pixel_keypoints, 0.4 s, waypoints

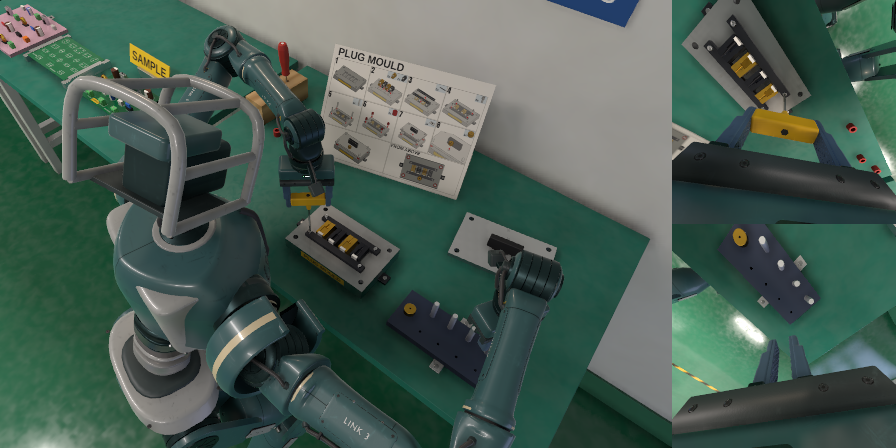R 268 202 816, -3 62 78, 93 -27 24, 16. L -61 -52 1037, -1 59 81, -100 2 -3, 75. Base. Camera 944, 2 -61 -79

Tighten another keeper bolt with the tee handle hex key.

R675622500644676501661666501 L470407502461449521486482480 B500500500
